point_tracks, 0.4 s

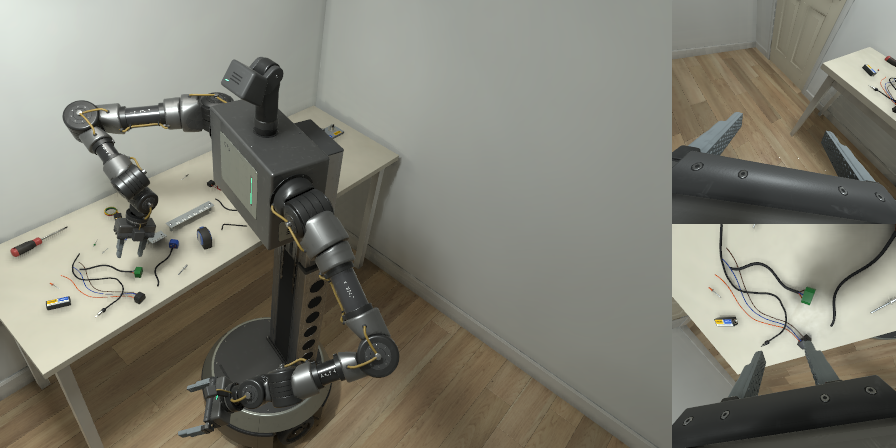R -653 91 1633, -35 82 46, 77 -2 63, 54. L -378 477 1322, -89 33 30, -2 -70 71, 110. Base. Camera 1404, 12 -73 -67
0: (135.5, 220.7, 1.578)
1: (116.6, 252.4, 1.610)
2: (140.6, 251.1, 1.657)
10: (226.4, 398.4, 1.286)
11: (192.1, 385.7, 1.368)
12: (182.9, 434.4, 1.276)
base: (0.000, 0.000, 0.000)

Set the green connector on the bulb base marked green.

0: (140.9, 215.9, 1.592)
1: (123.0, 244.5, 1.639)
2: (147.5, 247.2, 1.668)
10: (226.4, 398.2, 1.286)
11: (192.1, 385.5, 1.368)
12: (182.9, 434.3, 1.276)
